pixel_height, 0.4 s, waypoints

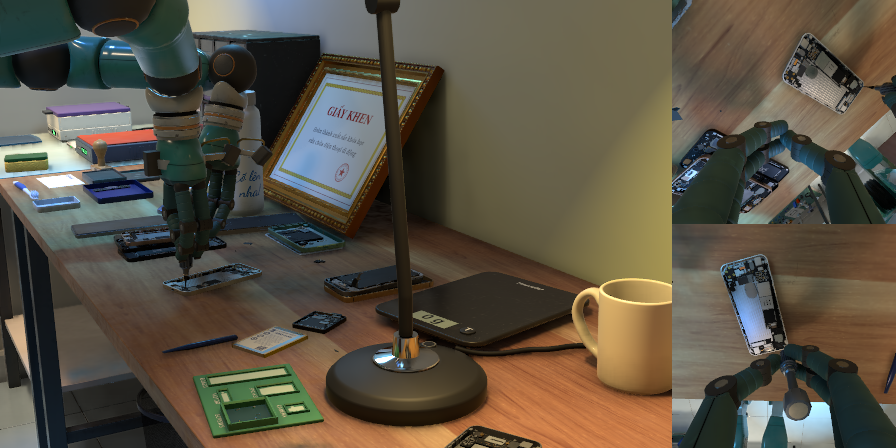R -206 325 1175, 1 100 0, 52 0 -85, 4, tips 0 -10 145, 12 9 146, -12 12 146. L -202 335 1324, -20 95 -24, -33 -29 -90, 0, tips 0 4 144, 12 -4 146, -12 -5 146. Base. Camera 391, -1 25 97, 100 2 0

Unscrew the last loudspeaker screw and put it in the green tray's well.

R185249062500500500496t500513494i500495498m500483493 L204225056t500498500i500501499m500501500 B500500500
